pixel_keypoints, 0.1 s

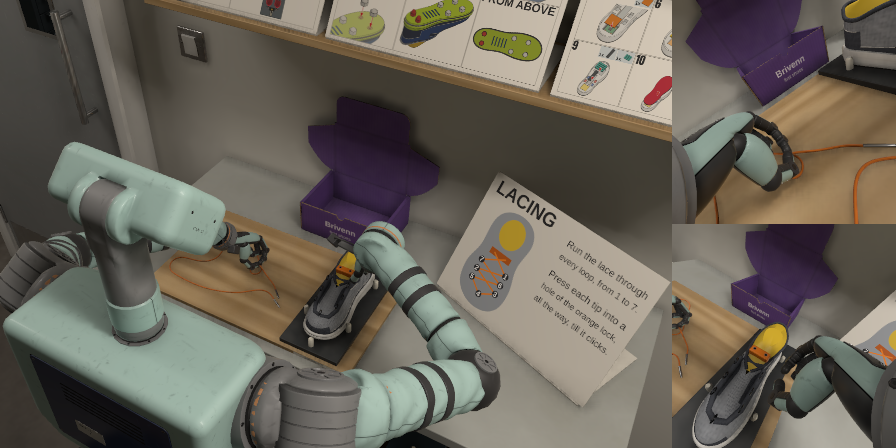R 43 108 1388, -40 66 63, 48 -44 76, 4, tips 15 28 91, 15 51 92, 6 37 63. L -182 99 1610, 26 83 49, -56 54 -63, 0, tips 16 -32 91, 18 -42 92, 6 -38 52. Base. Camera 1150, 0 -76 -65

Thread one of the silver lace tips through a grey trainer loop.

R546520500518580502521574498t500500500i500500500m500500500 L403502506416569505423559507t499492496i500507495m500501501 B500500500
